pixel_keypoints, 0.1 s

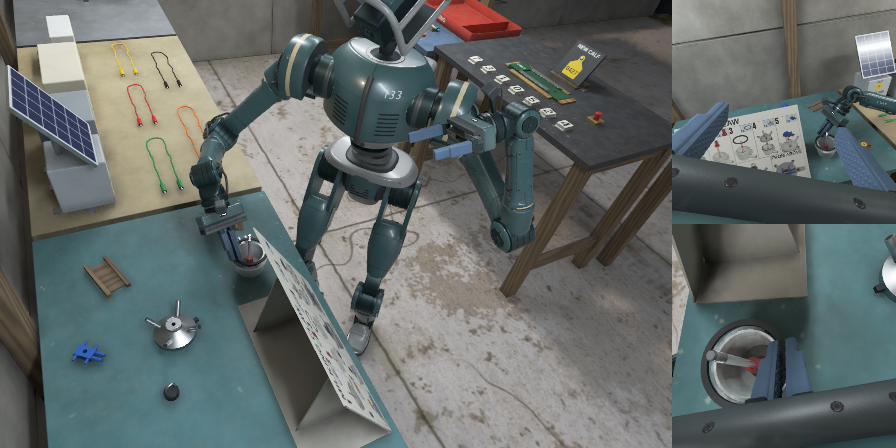R -255 77 1178, 29 94 20, -79 35 -50, 6. L 178 -156 930, -95 27 -14, -25 -43 87, 110. Base. Camera 983, 12 -71 -70

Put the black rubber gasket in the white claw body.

R382477500406539503391549497 L643359500 B500500500
